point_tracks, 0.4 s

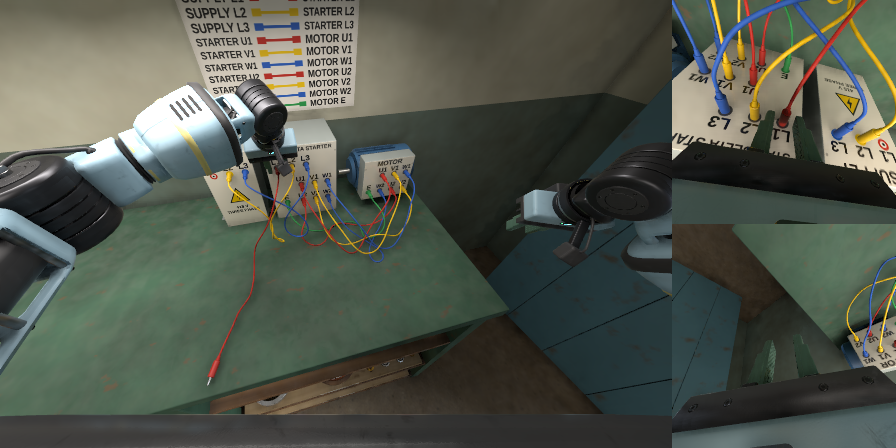R 389 5 469, 11 26 96, -97 -16 15, 26. L -159 -151 601, -12 26 96, -97 19 -18, 26. Base. Head 0 46. Camera 1347, 0 -70 -72
0: (572.8, 206.2, 0.354)
1: (532.9, 227.1, 0.466)
2: (508.7, 223.6, 0.473)
10: (268.5, 138.6, 0.486)
11: (267.0, 167.9, 0.597)
12: (284.5, 165.3, 0.605)
base: (0.000, 0.000, 0.000)
head: (0.000, 0.801)

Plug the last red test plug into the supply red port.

0: (573.2, 206.3, 0.354)
1: (533.1, 227.2, 0.465)
2: (509.0, 223.6, 0.473)
10: (254.9, 137.2, 0.433)
11: (261.4, 167.9, 0.548)
12: (280.4, 167.0, 0.550)
